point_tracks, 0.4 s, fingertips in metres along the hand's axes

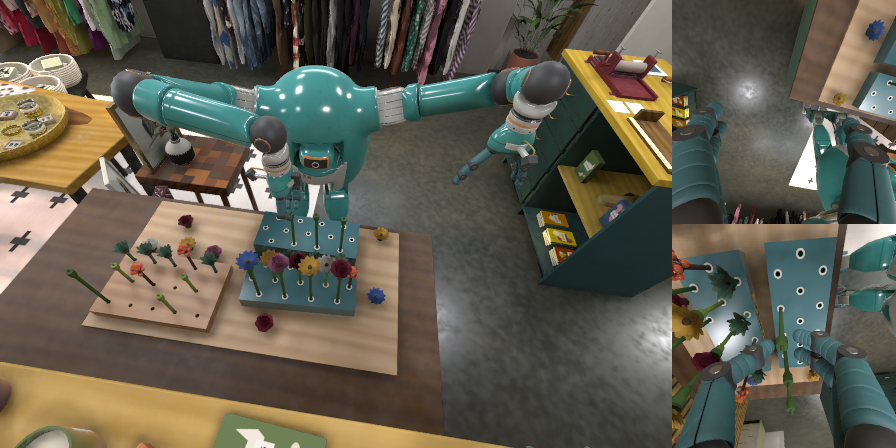R -118 -36 795, 6 59 80, 16 -80 58, 20, tips 0 -19 146, 12 18 146, -12 19 146. L 363 -108 738, -5 61 79, -100 3 -8, 126, tips 0 75 145, 12 -74 147, -12 -74 147. Base. Camera 823, 5 -61 -79
0: (279.6, 175.7, 0.698)
1: (287.2, 215.3, 0.783)
2: (291.0, 203.2, 0.806)
3 thumb: (0.000, -0.019, 0.146)
4 index: (0.012, 0.018, 0.146)
5 middle: (-0.012, 0.019, 0.146)
10: (512.3, 135.8, 0.643)
11: (457.7, 178.3, 0.732)
12: (516.3, 177.1, 0.744)
13 thumb: (0.000, 0.075, 0.145)
14 index: (0.012, -0.074, 0.147)
15 middle: (-0.012, -0.074, 0.147)
base: (0.000, 0.000, 0.000)

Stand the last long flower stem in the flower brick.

0: (248.1, 171.7, 0.658)
1: (259.0, 214.0, 0.742)
2: (264.0, 201.1, 0.766)
3 thumb: (0.000, -0.020, 0.146)
5 middle: (-0.012, 0.019, 0.147)
10: (512.2, 135.7, 0.643)
11: (457.7, 178.2, 0.732)
12: (516.2, 177.0, 0.744)
